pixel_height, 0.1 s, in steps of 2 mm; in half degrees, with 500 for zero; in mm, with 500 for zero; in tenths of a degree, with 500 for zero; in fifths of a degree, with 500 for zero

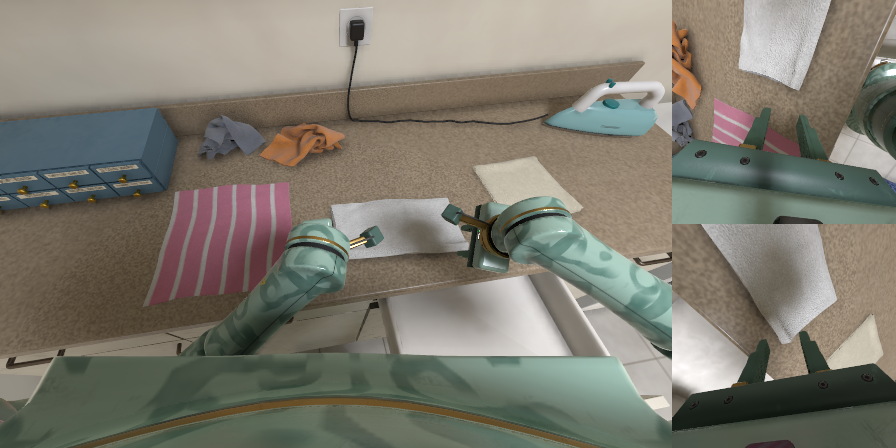R 268 486 261, 5 91 42, 20 -42 88, 43. L -25 476 232, 0 88 48, 12 47 -87, 37. Base. Head 0 58. Camera 1462, 0 85 53, 100 0 0

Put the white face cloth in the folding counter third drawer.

R459234491492515502500 L311247498497497497500 B500500500
